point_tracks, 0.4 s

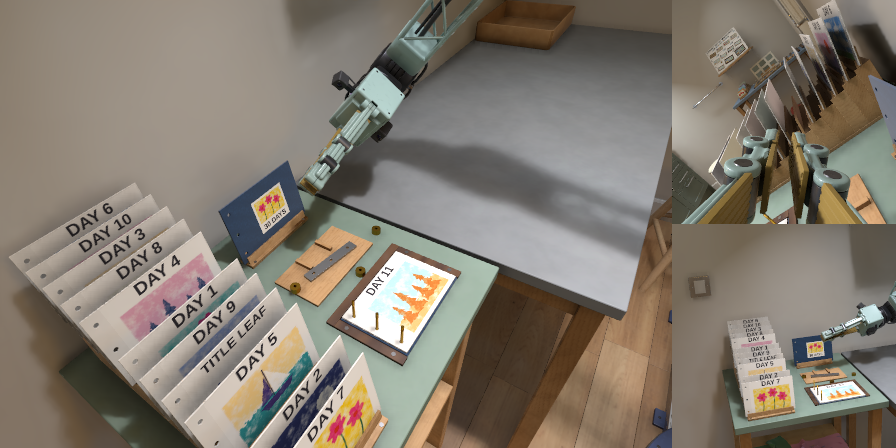R -35 -78 705, -46 72 -51, -47 29 83, 13. Base. Camera 574, -7 -75 -66
0: (346.2, 133.7, 0.767)
1: (318.9, 173.4, 0.692)
2: (310.5, 180.9, 0.719)
base: (0.000, 0.000, 0.000)

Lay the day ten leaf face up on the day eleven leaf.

0: (282.0, 125.6, 0.740)
1: (242.7, 164.5, 0.666)
2: (231.3, 165.3, 0.688)
